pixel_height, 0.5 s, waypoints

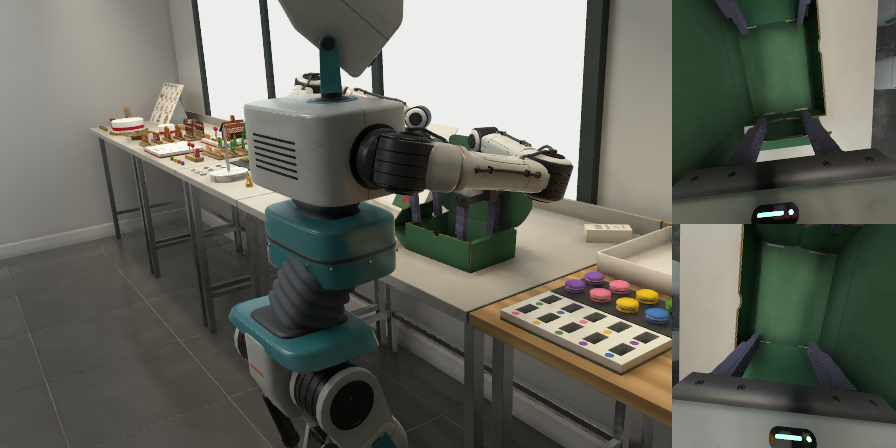R 314 534 1475, -6 99 10, 83 -1 56, 89. L 215 501 1623, 6 99 -9, -83 0 -56, 66. Base. Camera 582, -2 30 95, 100 6 0

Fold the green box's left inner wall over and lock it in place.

R483253023483500489500 L426217071500500501498 B500500500
